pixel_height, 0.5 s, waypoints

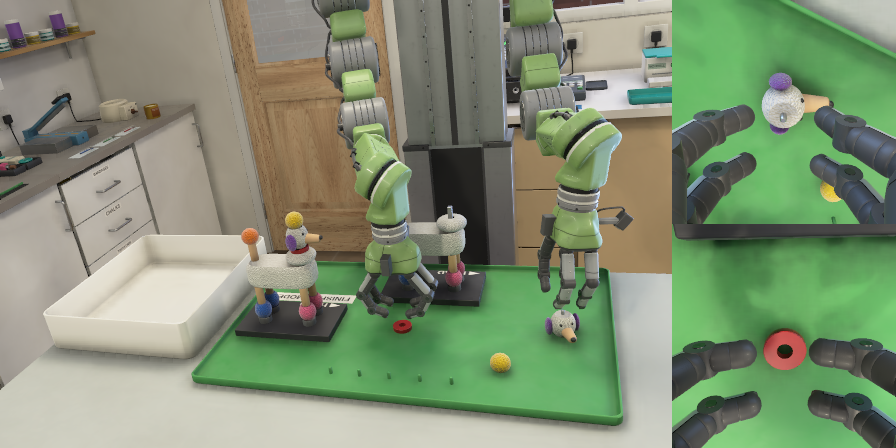R 25 607 973, 0 100 0, 95 0 -31, 29, tips 19 -23 131, 18 22 131, -18 23 131, -18 -23 131. L 288 561 899, -14 99 -1, 6 -1 -100, 38, tips 19 27 147, 18 -27 146, -18 -27 147, -18 27 147. Base. Camera 647, -6 40 92, 99 15 0

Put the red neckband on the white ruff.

R401327006500499500500t500500499i500500500m500500500r500500500 L563291086500500500499i500500500m500500499r500500500 B500500500
